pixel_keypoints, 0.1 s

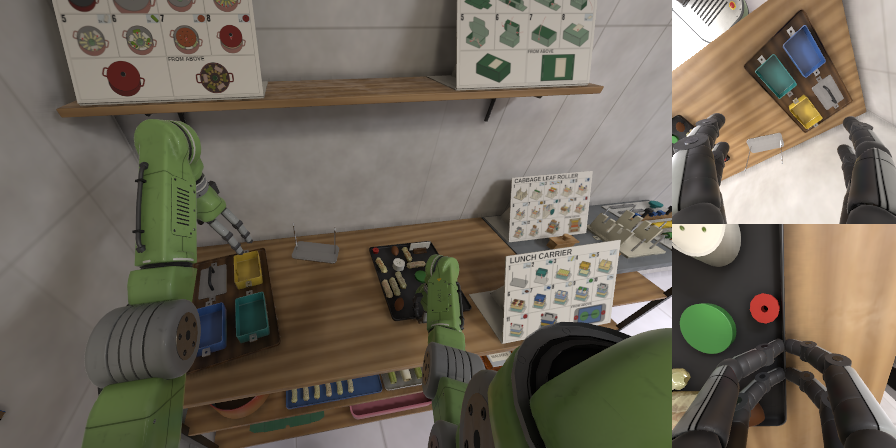R 306 322 883, 0 76 65, 15 64 -75, 0, tips 18 -6 146, 18 7 146, -18 7 146, -18 -6 145. L -291 27 619, -3 64 77, -92 -31 23, 126, tips 18 74 147, 18 -74 147, -18 -74 147, -18 74 147. Base. Camera 1686, 0 -76 -65

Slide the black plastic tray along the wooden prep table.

R595616472586641474588650474t500516491i500476487m500477488r500522487 L364463499359501499407529499 B500500500
